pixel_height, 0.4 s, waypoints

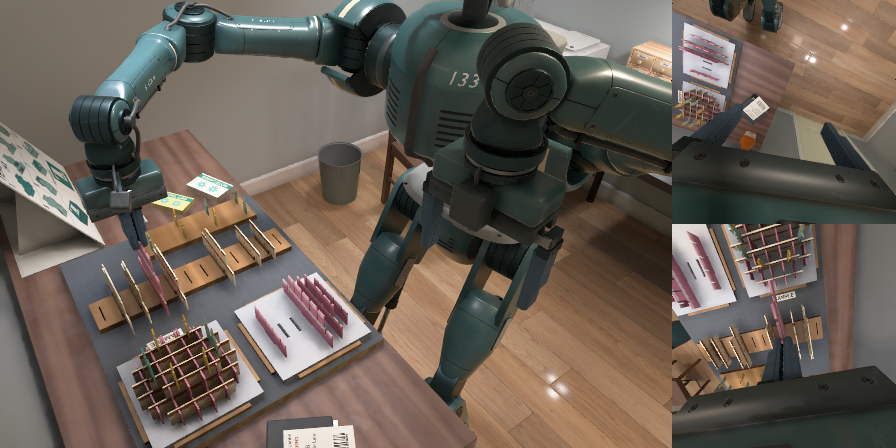R -307 560 635, 0 100 0, -83 0 -56, 2. L 146 389 404, 0 100 0, 69 0 -73, 110. Base. Camera 771, 0 64 77, 100 0 0

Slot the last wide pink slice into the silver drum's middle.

R231267159500500499498 L475263382 B500500500
